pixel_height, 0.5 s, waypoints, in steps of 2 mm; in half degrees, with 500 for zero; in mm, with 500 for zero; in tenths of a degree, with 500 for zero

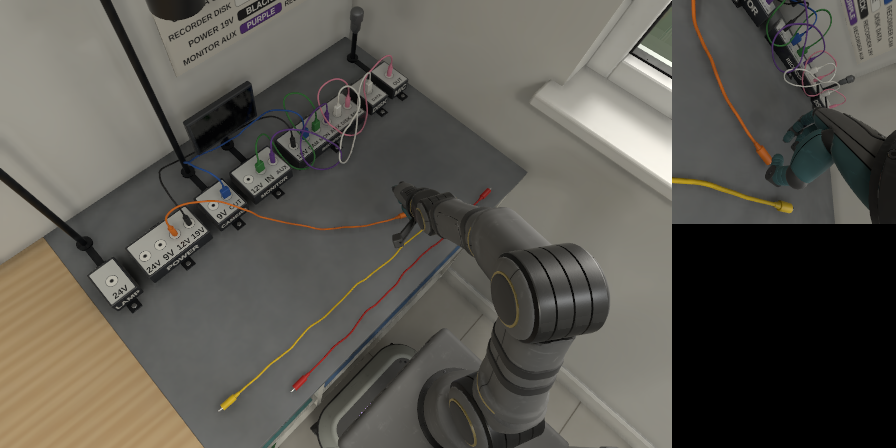R 191 816 442, 22 97 9, -41 1 91, 12, tips 14 22 90, 14 56 91, 6 37 62. Base. Camera 1655, 4 90 44, 100 -5 0

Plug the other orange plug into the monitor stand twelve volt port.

R401216400501505498501t500499500i500500500m500500499 B500500500
